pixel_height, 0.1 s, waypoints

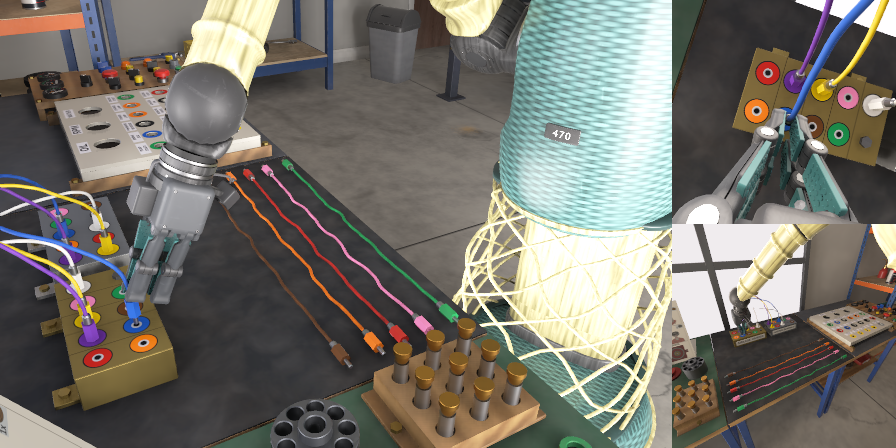R -224 428 577, -36 91 -21, -47 1 88, 8. Base. Camera 531, 0 51 86, 100 0 0

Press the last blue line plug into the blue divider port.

R148286101501500501492 B500500500
